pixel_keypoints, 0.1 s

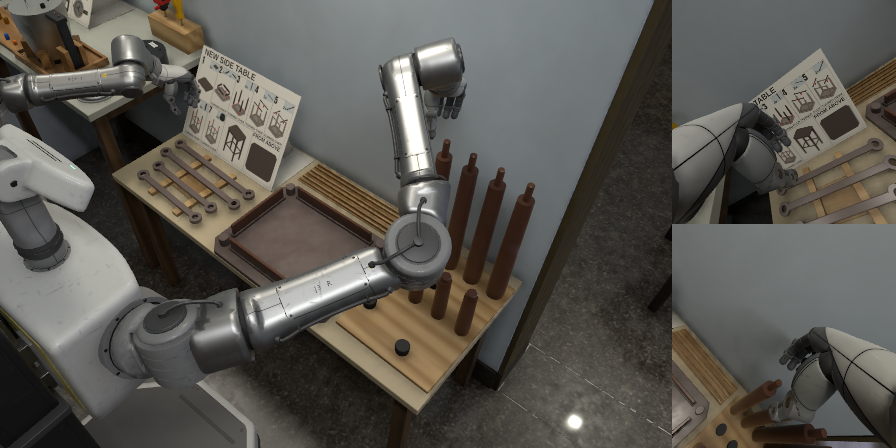R 212 -217 1219, 0 68 74, 43 -66 61, 61, tips 12 13 134, 25 90 136, 6 89 135, -11 91 131. L -412 -320 1573, 0 67 74, -63 58 -52, 36, tips 14 -24 134, 25 -77 135, 6 -76 135, -11 -77 132. Base. Camera 1218, 0 -67 -74

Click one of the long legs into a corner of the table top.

R618277521604364520616333519t500500500i500500500m500500500r500499500 L340267500342330502356318499t500500500i500500500m500500500r500501500
